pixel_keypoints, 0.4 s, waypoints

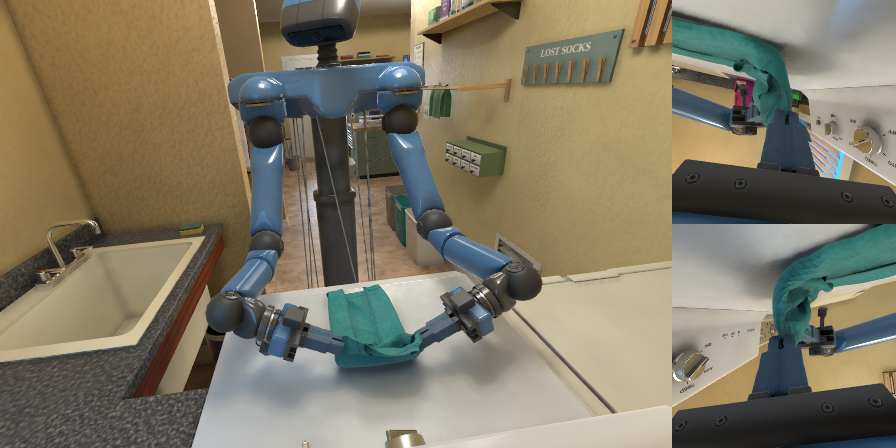R 2 235 602, 95 30 3, 11 -44 89, 3. L 173 223 610, -87 48 -5, 27 40 -87, 2. Base. Camera 1478, -7 -91 -40

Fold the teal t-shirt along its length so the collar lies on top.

R443642528500671531500664524 L638620511586662524584656518 B500500500
